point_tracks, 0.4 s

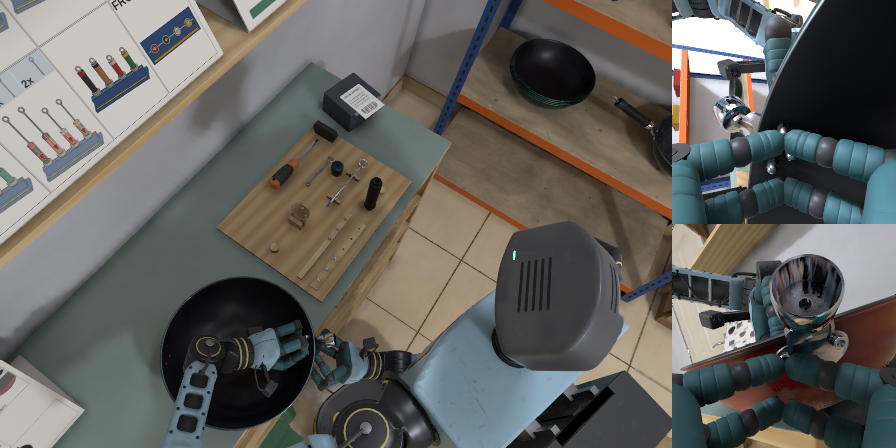R -62 280 1010, -92 -19 -34, -12 -70 71, 0, tips 19 -7 109, 19 8 109, -19 6 110, -19 -7 114. L -61 250 1012, 82 2 57, -45 64 62, 0, tips 19 7 109, 19 -7 109, -19 -5 108, -19 5 108. Base. Camera 1090, 9 -46 -88
0: (357.1, 362.4, 1.052)
1: (305.6, 361.3, 1.003)
2: (304.9, 352.7, 1.017)
3: (0.019, -0.007, 0.109)
4: (0.019, 0.008, 0.109)
5: (-0.019, 0.006, 0.110)
6: (-0.019, -0.007, 0.114)
10: (253.6, 350.4, 0.943)
11: (304.1, 345.0, 1.018)
12: (308.0, 340.3, 1.006)
13: (0.019, 0.007, 0.109)
14: (0.019, -0.007, 0.109)
15: (-0.019, -0.005, 0.108)
16: (-0.019, 0.005, 0.108)
base: (0.000, 0.000, 0.000)

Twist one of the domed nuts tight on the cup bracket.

0: (356.6, 362.2, 1.051)
1: (305.1, 361.1, 1.003)
2: (304.4, 352.6, 1.017)
3: (0.019, -0.004, 0.107)
4: (0.019, 0.002, 0.105)
5: (-0.019, 0.004, 0.109)
6: (-0.019, -0.004, 0.112)
10: (253.8, 351.3, 0.944)
11: (305.2, 343.2, 1.017)
12: (309.3, 340.6, 1.002)
13: (0.019, -0.006, 0.097)
14: (0.019, 0.011, 0.093)
15: (-0.019, 0.011, 0.093)
16: (-0.019, -0.012, 0.092)
